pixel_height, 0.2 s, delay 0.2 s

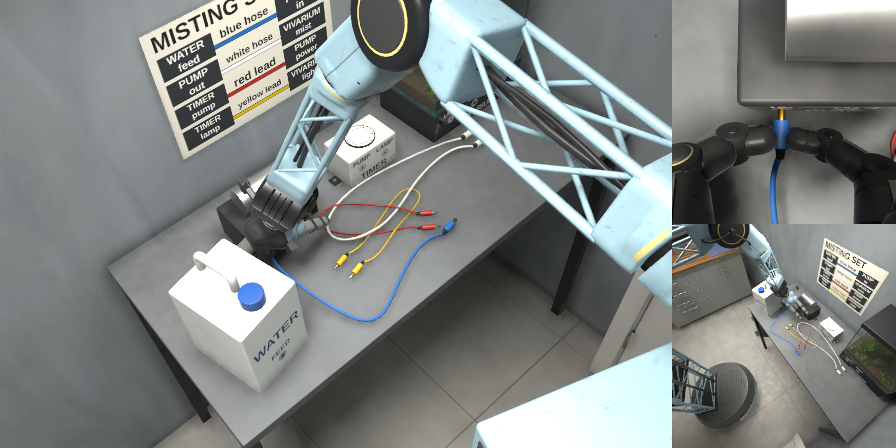R -231 1056 816, -28 89 36, 79 1 61, 7, tips 0 -18 158, 30 126 154, 0 12 160, -30 126 155. Camera 1106, -6 78 63, 100 8 0

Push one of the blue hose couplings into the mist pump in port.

R265243049500500499502t500499500i500500500m500501500r500500500
